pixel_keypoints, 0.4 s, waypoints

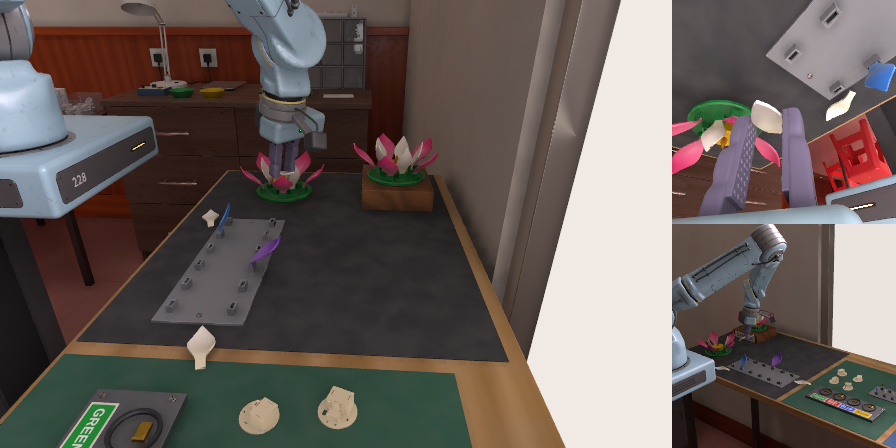R -94 -89 683, -15 83 54, -65 33 -69, 21. Camera 324, 0 -90 -44

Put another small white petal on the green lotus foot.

R431278573447389528430393548
